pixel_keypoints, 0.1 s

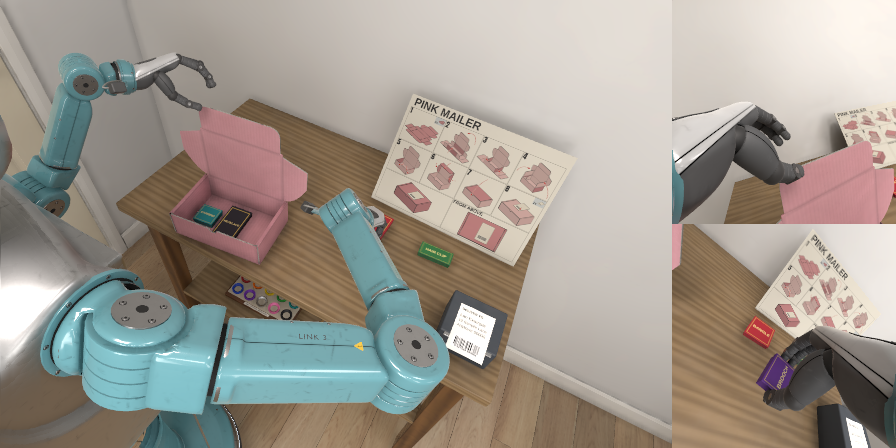R 58 43 909, -8 64 76, 67 -54 52, 46, tips 15 15 124, 21 76 125, 4 77 125. L -289 -282 882, 68 43 59, -41 89 -18, 43, tips 15 -18 125, 21 -76 126, 4 -76 125. Base. Camera 841, 8 -64 -76

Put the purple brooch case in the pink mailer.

R506463507494529510509508503t501516498i500490498m500494499 L314249500359325499374284500t500500500i500500500m500500500 B500500500
